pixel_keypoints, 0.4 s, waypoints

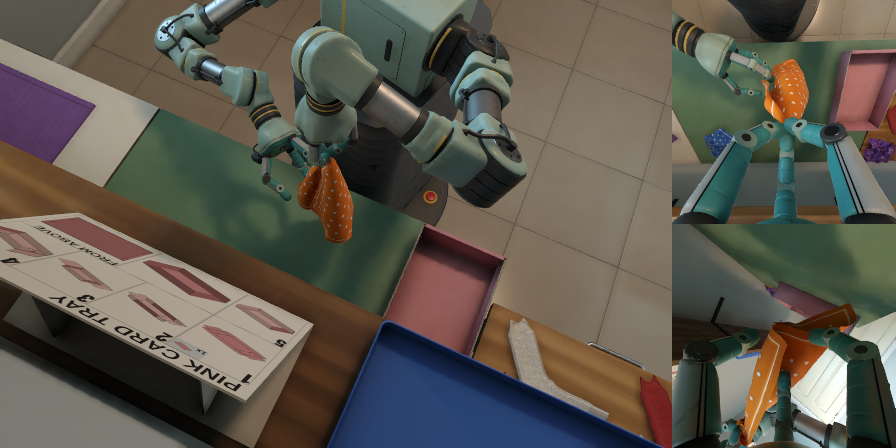R -67 -80 1175, 48 87 -9, 86 -46 22, 64, tips 0 -40 147, 34 20 147, -35 20 146. L -18 -124 971, -3 38 92, 100 -5 5, 0, tips 0 9 145, -1 -4 145, -10 -1 144. Base. Camera 1191, 3 -39 -92

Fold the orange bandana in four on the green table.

R439367499451453501480430498t500509500i493496500m506497500 L489331500502390501475391499t500477485i474520474m528512479 B500500500
